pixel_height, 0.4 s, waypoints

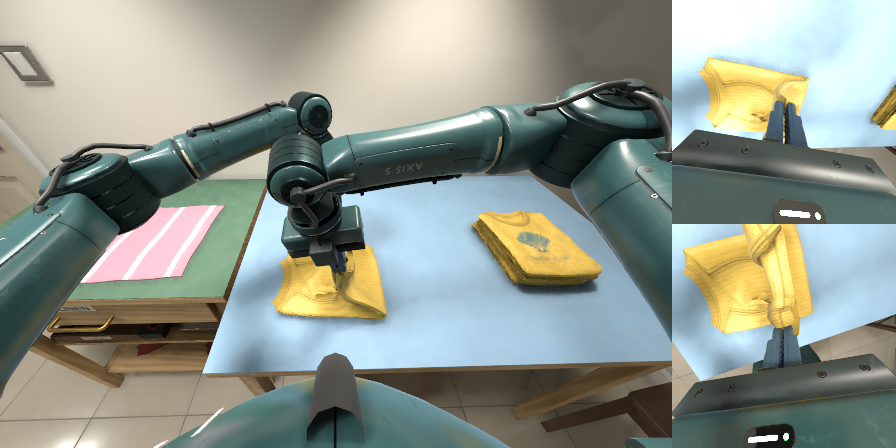R 4 325 262, 22 96 17, 98 -22 -2, 3. L 1 323 422, 22 98 2, 98 -22 2, 4. Base. Head 0 41. Camera 623, 0 66 75, 100 0 0

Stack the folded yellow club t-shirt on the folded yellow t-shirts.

R288290216500502491503 L296234217500501490501 B500500500
